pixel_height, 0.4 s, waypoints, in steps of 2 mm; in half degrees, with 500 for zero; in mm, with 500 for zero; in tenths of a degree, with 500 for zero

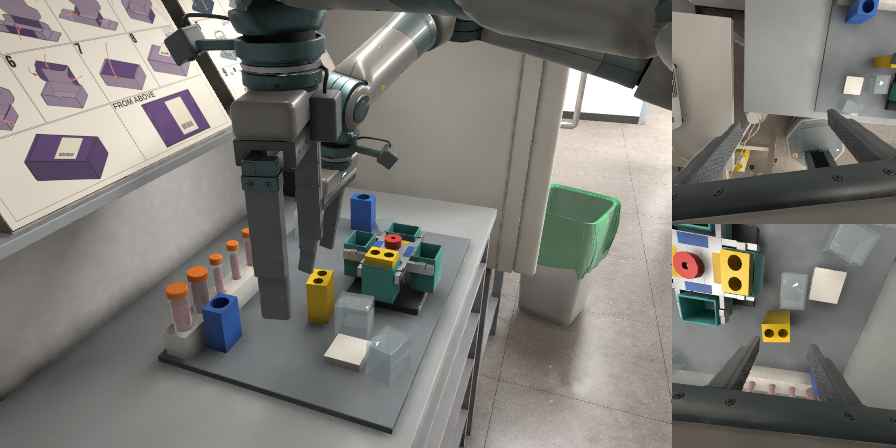R -41 434 758, -16 98 8, -39 1 -92, 72. L -44 254 428, 0 100 0, 16 0 99, 128. Base. Camera 1484, -1 45 89, 100 2 0

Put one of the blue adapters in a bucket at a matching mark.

R214283514512498531500 L295261615500500500500 B500500500
